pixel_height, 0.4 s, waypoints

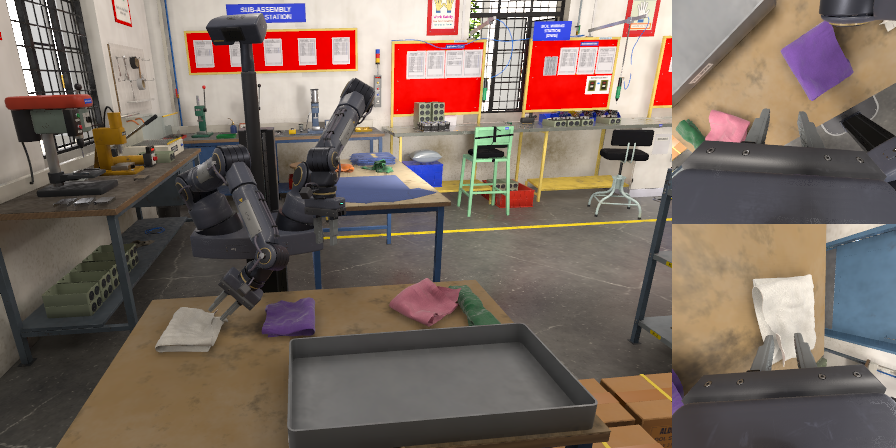R -335 593 1048, -71 70 1, -70 -71 1, 29. L -38 427 1140, 1 99 -12, -81 8 59, 40. Base. Camera 665, -1 32 95, 100 3 0

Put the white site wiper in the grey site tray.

R197300102500500454500 L324256191506470504500 B500500500
